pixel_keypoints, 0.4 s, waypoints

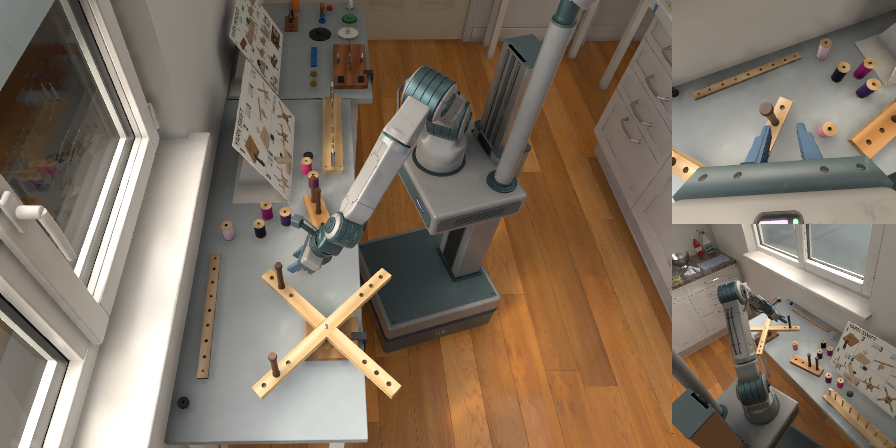R -106 98 1335, -56 37 74, 27 -76 59, 36. Base. Camera 2065, 0 -61 -79

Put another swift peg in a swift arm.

R499475561472503566483484562 B500500500
